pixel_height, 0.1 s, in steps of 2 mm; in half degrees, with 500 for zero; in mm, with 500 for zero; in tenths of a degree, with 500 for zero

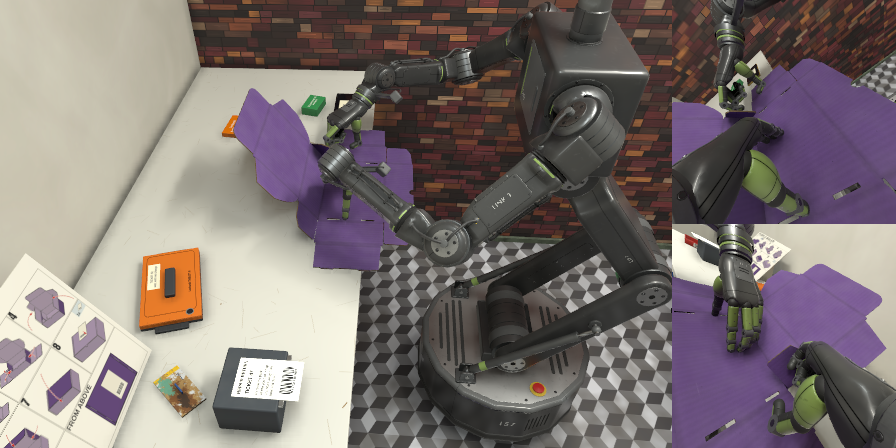R -4 870 1231, -14 95 -26, -82 -26 -51, 30, tips 16 16 107, 16 78 107, 6 44 74, -10 40 66, -22 39 59. L 6 896 1060, -1 100 3, -9 3 -100, 96, tips 16 12 123, 21 -105 125, 4 -108 125, -13 -107 122, -28 -104 102. Base. Camera 1711, -2 68 73, 100 2 0

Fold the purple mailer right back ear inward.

R341150420500500500500t500500500i501500500m500500501r500500500l501500500 L347203401497501499493t498495501i500498500m501508503r500500500l500500500 B500500500
